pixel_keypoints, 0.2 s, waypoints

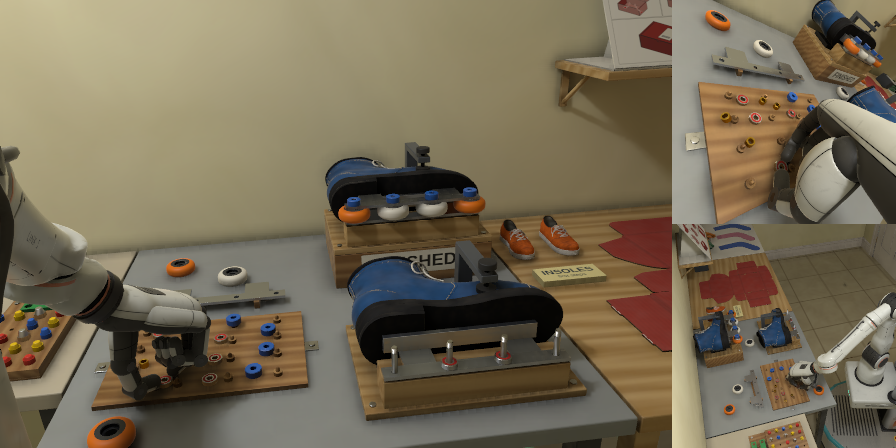R -242 230 809, 5 92 38, 62 -32 71, 4, tips 24 46 155, 26 82 157, 9 61 93, -14 58 83, -30 58 75. Base. Camera 516, -5 -92 -38

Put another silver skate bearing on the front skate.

R316623498325736500336725497t501505498i501496498m500501497r500501499l500501498
